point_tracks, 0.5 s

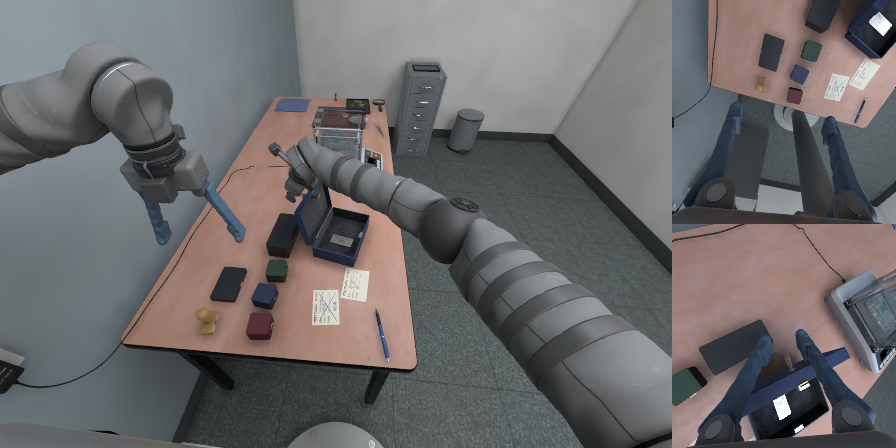R -126 -103 811, -26 16 95, 48 -83 27, 38. L -249 19 485, 0 70 72, 100 -3 3, 124. Camera 688, 0 -70 -72
0: (299.7, 177.3, 0.696)
1: (289.7, 197.5, 0.803)
2: (299.4, 182.6, 0.819)
10: (172.3, 181.1, 0.399)
11: (240.2, 232.1, 0.487)
12: (161.6, 234.7, 0.483)

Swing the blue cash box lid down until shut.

0: (301.2, 183.6, 0.710)
1: (291.2, 202.5, 0.817)
2: (300.7, 187.8, 0.832)
